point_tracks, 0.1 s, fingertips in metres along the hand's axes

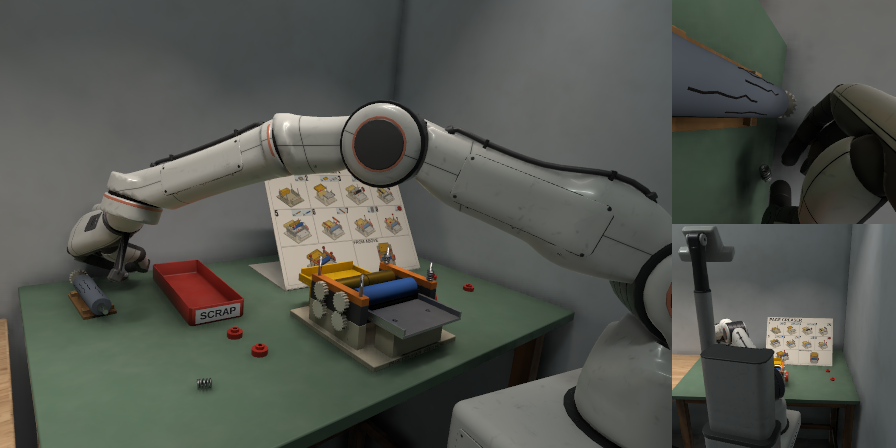R -449 92 887, 2 50 87, -99 -10 7, 8, tips 24 45 154, 25 88 157, 9 62 106, -14 57 94, -30 56 85. Base. Camera 335, 8 -98 -20
0: (93.8, 240.5, 0.783)
1: (129.5, 267.2, 0.886)
2: (116.7, 265.8, 0.888)
3 thumb: (0.024, 0.045, 0.154)
4 index: (0.025, 0.088, 0.157)
5 middle: (0.009, 0.062, 0.106)
6 ring: (-0.014, 0.057, 0.094)
7 little: (-0.030, 0.056, 0.085)
base: (0.000, 0.000, 0.000)

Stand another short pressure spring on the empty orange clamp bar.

0: (95.5, 242.0, 0.787)
1: (130.1, 268.3, 0.890)
2: (117.4, 267.0, 0.892)
3 thumb: (0.024, 0.045, 0.155)
4 index: (0.024, 0.087, 0.157)
6 ring: (-0.014, 0.057, 0.093)
7 little: (-0.030, 0.056, 0.084)
